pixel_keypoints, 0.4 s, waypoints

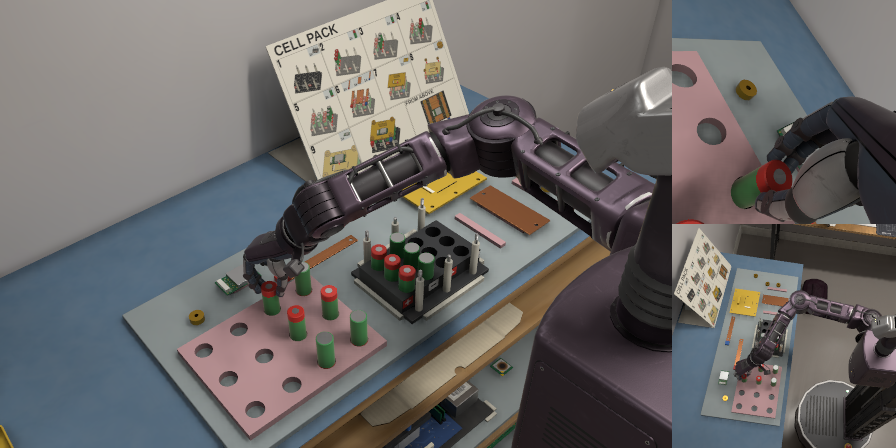R -105 99 1089, 4 76 64, -90 -25 35, 21, tips 12 22 106, 20 55 106, 6 55 107, -8 34 56, -18 33 50. Base. Camera 1708, -4 -76 -65

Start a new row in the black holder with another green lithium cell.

R423497491439588495425581489t502516495i498493497m500493496r500500497l500500498 B500500500
